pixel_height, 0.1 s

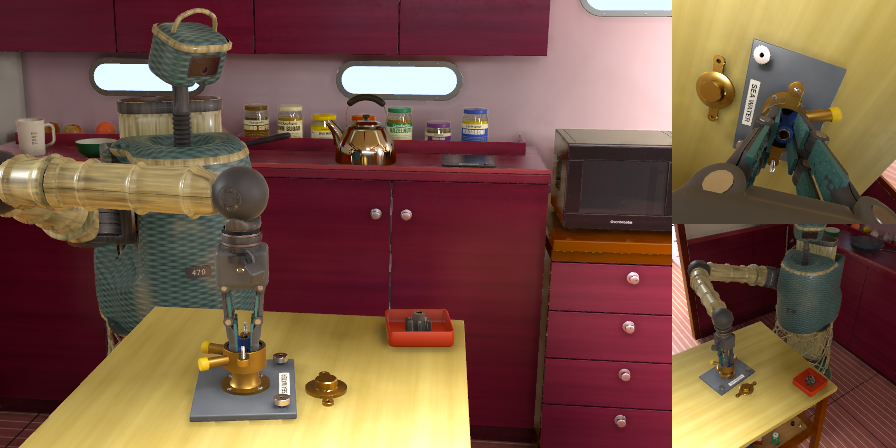R -146 511 1301, 0 100 0, -100 0 -7, 20. Base. Camera 610, 0 24 97, 100 0 0

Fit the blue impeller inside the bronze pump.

R243334098500500500514 B500500500
